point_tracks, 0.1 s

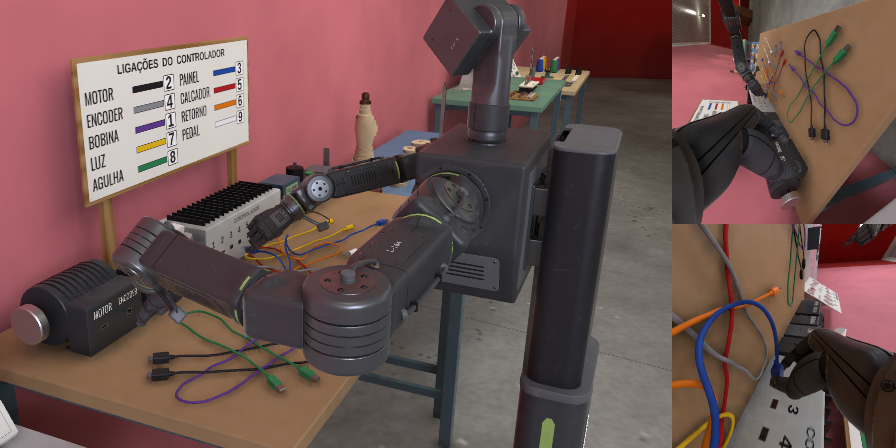R -192 55 1638, -68 57 47, -38 27 -88, 3, tips 14 29 104, 13 50 105, 5 38 52, -9 36 47, -18 35 43. L -273 135 1067, -52 67 52, -47 28 -84, 17, tips 13 -18 105, 13 -60 106, 6 -36 62, -8 -33 56, -18 -33 50. Base. Camera 652, 2 -94 -33
0: (285.0, 217.0, 1.582)
1: (253.7, 245.4, 1.648)
2: (248.9, 248.4, 1.628)
3: (0.014, 0.029, 0.104)
4: (0.013, 0.050, 0.105)
5: (0.005, 0.038, 0.052)
6: (-0.009, 0.036, 0.047)
7: (-0.018, 0.035, 0.043)
10: (185.7, 261.8, 1.005)
11: (143.6, 318.5, 1.052)
12: (160.9, 308.9, 1.083)
13: (0.013, -0.018, 0.105)
14: (0.013, -0.060, 0.106)
15: (0.006, -0.036, 0.062)
16: (-0.008, -0.033, 0.056)
17: (-0.018, -0.033, 0.050)
base: (0.000, 0.000, 0.000)

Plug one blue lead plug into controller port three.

0: (284.6, 217.2, 1.585)
1: (253.1, 245.8, 1.651)
2: (248.8, 248.4, 1.633)
3: (0.015, 0.041, 0.100)
4: (0.015, 0.037, 0.100)
6: (-0.009, 0.036, 0.046)
7: (-0.018, 0.035, 0.042)
10: (185.8, 261.8, 1.005)
11: (143.6, 318.6, 1.051)
12: (161.0, 308.9, 1.083)
15: (0.006, -0.037, 0.061)
